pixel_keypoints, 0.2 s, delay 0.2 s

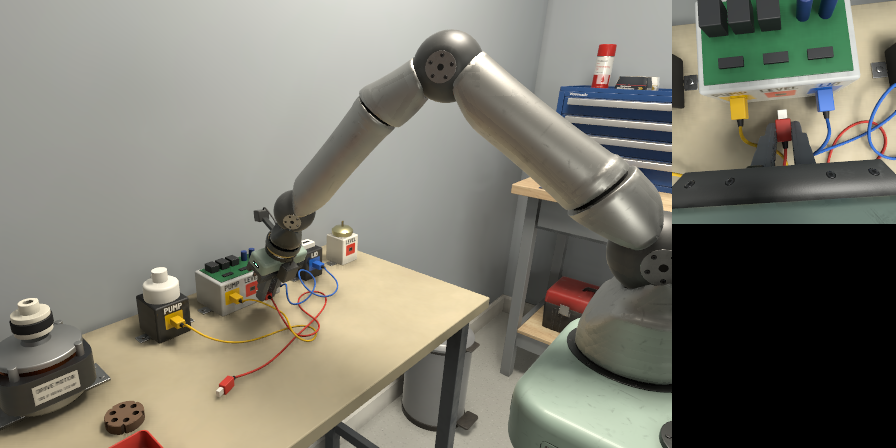R -147 145 982, -32 76 57, 69 -23 69, 17. Camera 507, 2 -95 -33

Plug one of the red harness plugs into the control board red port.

R439537509421602511431595505
